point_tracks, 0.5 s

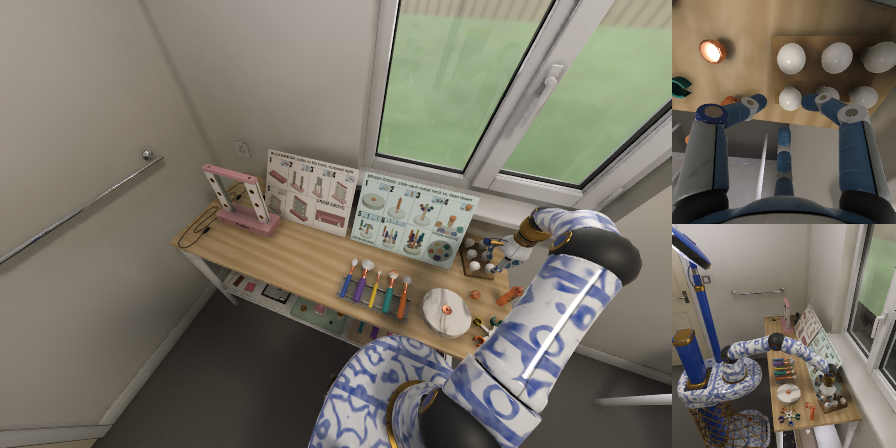R 584 144 812, 1 63 78, 66 -59 47, 46, tips 0 -31 147, 27 16 147, -26 16 147. Base. Head 22 50. Camera 809, 0 -64 -77
0: (516.7, 244.4, 0.718)
1: (493.1, 269.0, 0.796)
2: (499.0, 256.9, 0.827)
3: (0.000, -0.031, 0.147)
4: (0.027, 0.016, 0.147)
5: (-0.026, 0.016, 0.147)
base: (0.000, 0.000, 0.000)
head: (0.385, 0.871)

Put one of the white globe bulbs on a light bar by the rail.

0: (515.0, 244.1, 0.729)
1: (492.1, 268.9, 0.805)
2: (497.9, 257.0, 0.836)
5: (-0.027, 0.016, 0.147)
